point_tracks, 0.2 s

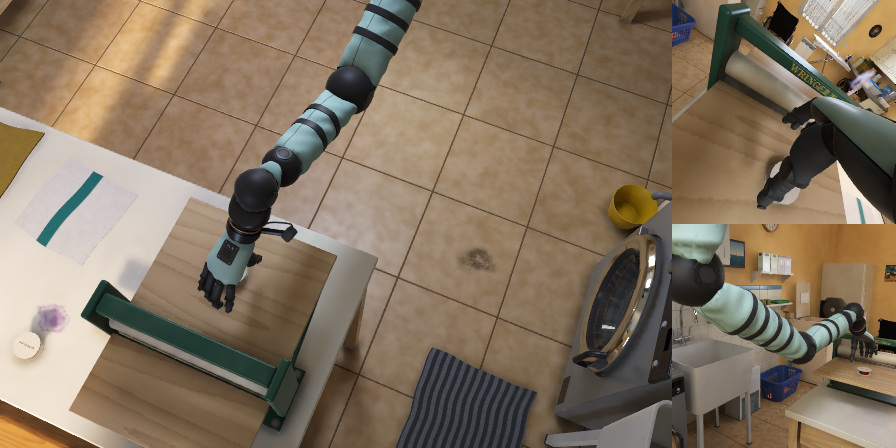R -190 116 1232, -1 39 92, -53 78 -33, 96, tips 15 -12 123, 26 105 124, 5 106 125, -16 106 122, -40 102 103. Base. Camera 1241, 0 -39 -92
0: (231.3, 261.1, 1.121)
1: (256.8, 257.7, 1.251)
2: (222.9, 304.6, 1.213)
3: (0.015, -0.012, 0.123)
4: (0.026, 0.105, 0.124)
5: (0.005, 0.106, 0.125)
6: (-0.016, 0.106, 0.122)
7: (-0.040, 0.102, 0.103)
base: (0.000, 0.000, 0.000)

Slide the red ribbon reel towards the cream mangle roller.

0: (228.9, 257.0, 1.124)
1: (254.8, 254.2, 1.254)
2: (220.4, 300.4, 1.216)
